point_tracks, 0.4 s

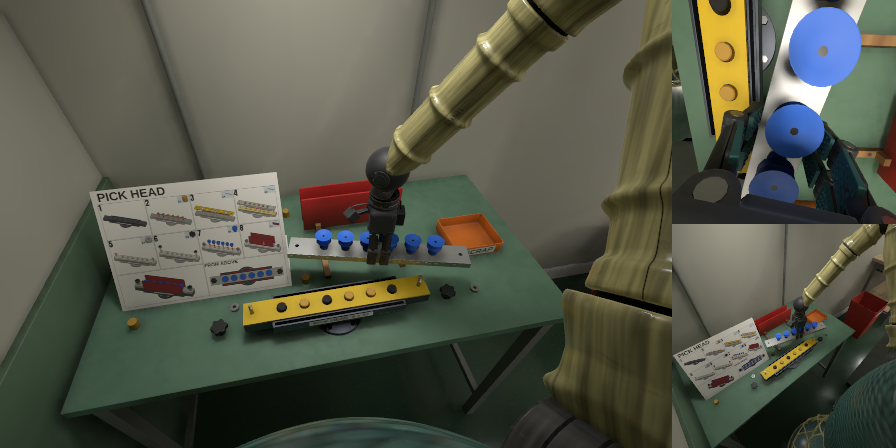R 101 60 800, 0 73 69, 7 -69 72, 56. Base. Head -22 44. Camera 1576, 0 -72 -70
0: (381.2, 210.6, 0.717)
1: (376.8, 259.3, 0.772)
2: (376.1, 236.4, 0.827)
base: (0.000, 0.000, 0.000)
head: (-0.384, 0.768)

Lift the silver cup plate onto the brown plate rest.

0: (373.3, 196.4, 0.781)
1: (368.3, 240.6, 0.842)
2: (371.1, 223.1, 0.888)
